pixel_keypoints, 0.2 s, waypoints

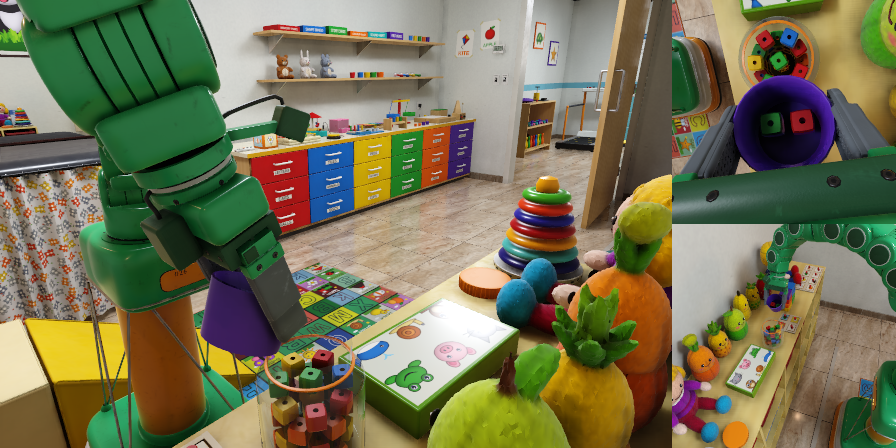R -69 69 371, 27 81 53, 70 21 -68, 76. Camera 1174, -2 -95 -32

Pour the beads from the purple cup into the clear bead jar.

R372433514396591492452640511
